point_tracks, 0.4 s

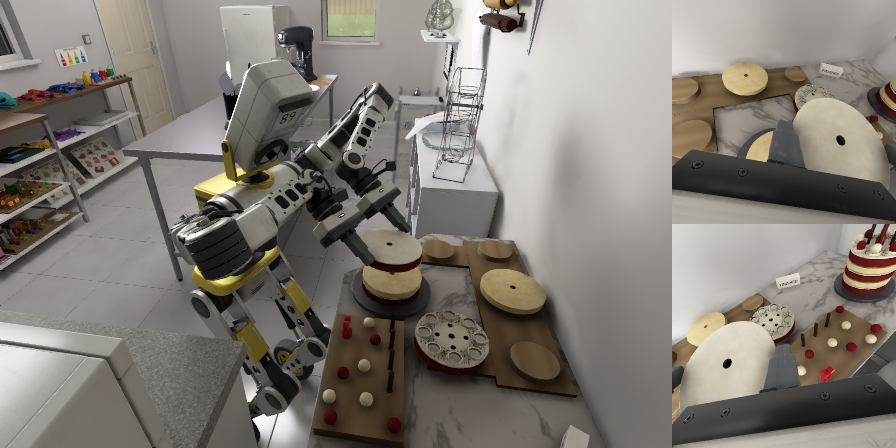R 69 75 782, 63 76 -14, -64 41 -65, 0. L 168 11 883, 64 75 -13, -63 42 -65, 0. Base. Camera 676, 0 -85 -53
0: (331.7, 215.6, 0.799)
1: (369.5, 255.6, 0.789)
2: (364.1, 260.0, 0.776)
10: (371.7, 190.9, 0.899)
11: (401.9, 229.4, 0.877)
12: (406.1, 225.8, 0.890)
base: (0.000, 0.000, 0.000)

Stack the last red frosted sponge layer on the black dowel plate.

0: (329.7, 214.1, 0.803)
1: (367.3, 254.0, 0.792)
2: (361.8, 258.4, 0.779)
10: (369.3, 190.3, 0.902)
11: (399.0, 228.9, 0.878)
12: (403.5, 225.2, 0.892)
